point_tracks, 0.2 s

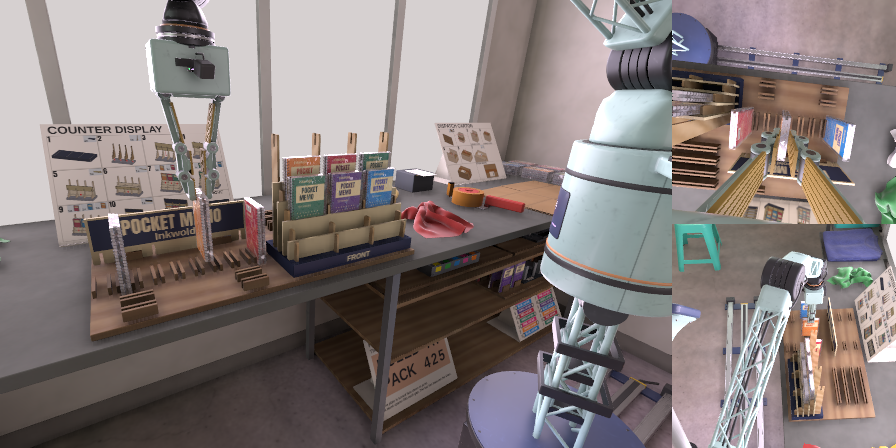R -260 -72 660, -5 94 34, -85 14 -50, 15. Base. Camera 354, 4 -94 -34
0: (192.2, 119.2, 0.619)
1: (207.3, 184.4, 0.668)
2: (187.9, 185.9, 0.651)
base: (0.000, 0.000, 0.000)

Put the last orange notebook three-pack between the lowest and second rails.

0: (197.2, 98.2, 0.586)
1: (212.3, 168.6, 0.634)
2: (192.9, 169.3, 0.620)
